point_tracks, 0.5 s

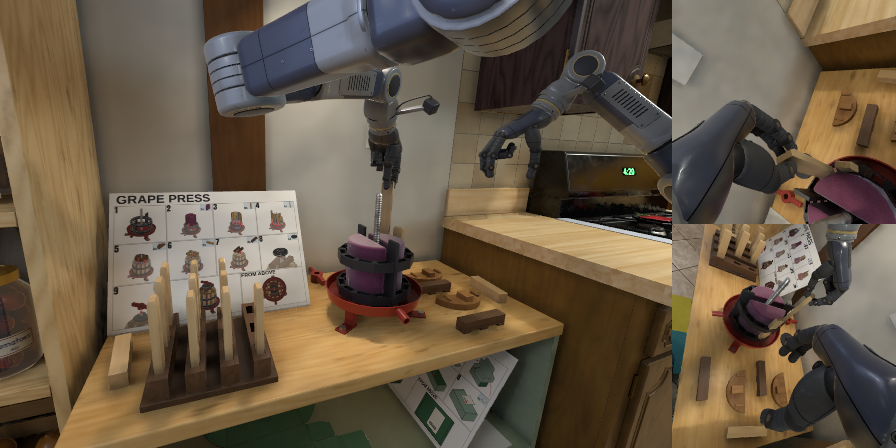R 385 -115 712, -3 97 23, -99 -6 12, 69, tips 15 4 124, 24 89 126, 6 88 125, -10 40 66, -21 39 59. L 128 -98 779, -6 97 24, -35 21 -91, 7, tips 14 -34 124, 24 -55 126, 6 -56 125, -10 -43 56, -22 -42 51. Base. Camera 383, 4 -97 -23
0: (517.9, 114.3, 0.683)
1: (530.1, 172.1, 0.706)
2: (487.7, 170.3, 0.717)
3: (0.015, 0.004, 0.124)
4: (0.024, 0.089, 0.126)
5: (0.006, 0.088, 0.125)
6: (-0.010, 0.040, 0.066)
7: (-0.021, 0.039, 0.059)
10: (392.5, 131.1, 0.750)
11: (386.4, 182.9, 0.766)
12: (388.7, 181.9, 0.791)
13: (0.014, -0.034, 0.124)
14: (0.024, -0.055, 0.126)
15: (0.006, -0.056, 0.125)
16: (-0.010, -0.043, 0.056)
17: (-0.022, -0.042, 0.051)
base: (0.000, 0.000, 0.000)

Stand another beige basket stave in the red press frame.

0: (518.0, 114.3, 0.683)
1: (530.2, 172.1, 0.706)
2: (487.7, 170.3, 0.717)
5: (0.006, 0.089, 0.125)
7: (-0.021, 0.039, 0.060)
10: (392.2, 136.1, 0.752)
11: (386.4, 187.6, 0.772)
12: (388.1, 186.7, 0.790)
13: (0.016, -0.052, 0.117)
14: (0.021, -0.044, 0.121)
15: (0.006, -0.048, 0.122)
16: (-0.011, -0.042, 0.056)
17: (-0.021, -0.042, 0.051)
